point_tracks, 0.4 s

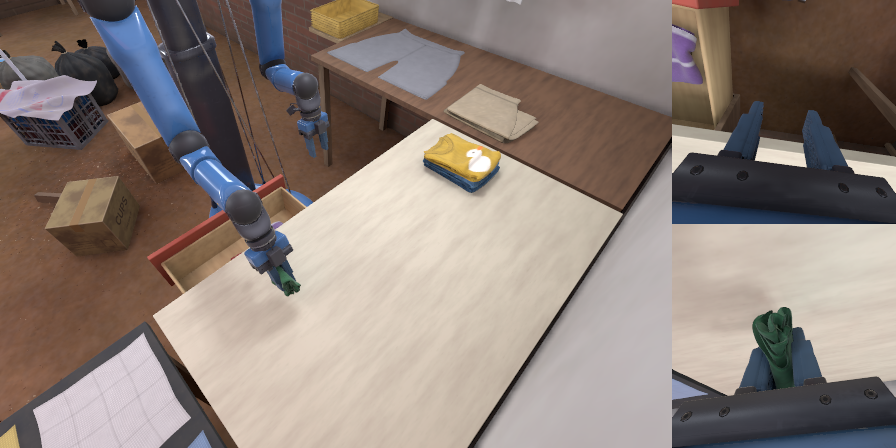R -125 142 831, 32 80 51, 72 -55 42, 21. L -61 -260 1171, 14 71 69, 72 -55 42, 46. Base. Camera 1566, -2 -62 -78
0: (263.7, 243.0, 0.770)
1: (277.9, 285.6, 0.822)
2: (290.9, 275.3, 0.839)
10: (311.0, 116.6, 1.087)
11: (324.4, 144.2, 1.184)
12: (310.4, 152.9, 1.157)
base: (0.000, 0.000, 0.000)

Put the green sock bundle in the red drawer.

0: (233.2, 231.7, 0.785)
1: (248.0, 272.7, 0.844)
2: (260.6, 263.4, 0.860)
10: (310.9, 116.6, 1.087)
11: (324.4, 144.2, 1.184)
12: (310.4, 152.9, 1.157)
